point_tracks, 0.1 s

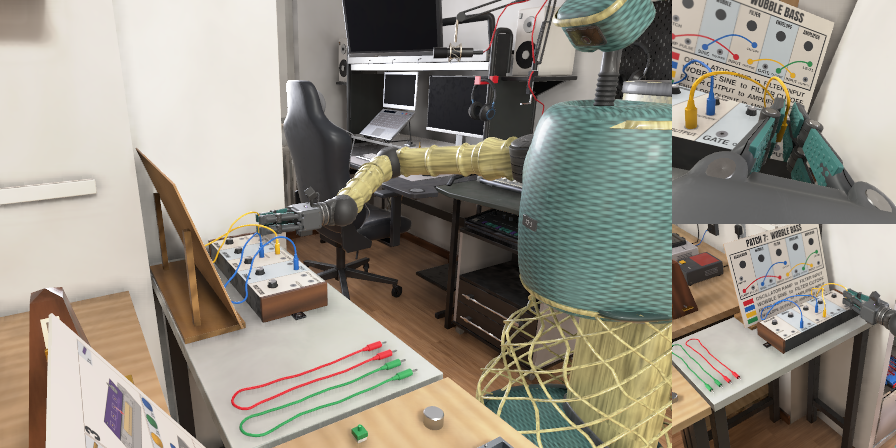R -183 -1 1218, -87 16 -46, -49 -27 83, 10. Base. Camera 471, -1 -95 -31
0: (305.6, 215.5, 1.274)
1: (265.5, 224.4, 1.206)
2: (261.2, 221.2, 1.231)
base: (0.000, 0.000, 0.000)

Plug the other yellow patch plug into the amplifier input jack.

0: (305.9, 216.3, 1.275)
1: (265.1, 224.7, 1.211)
2: (262.3, 222.5, 1.228)
